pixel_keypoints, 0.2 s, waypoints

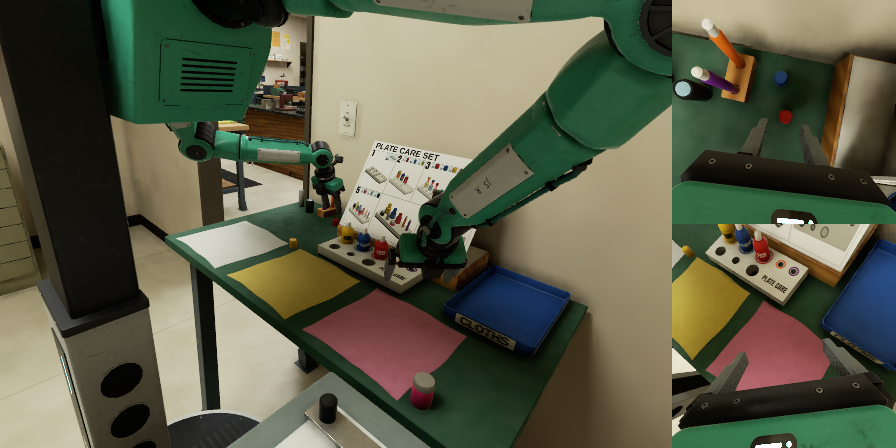R 164 103 731, -5 56 83, 100 3 3, 110. L -11 -60 1293, 18 78 60, 72 31 -62, 47. Base. Camera 507, 6 -92 -38

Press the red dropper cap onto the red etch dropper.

R596529501 L490435506503481508491475503 B500500500
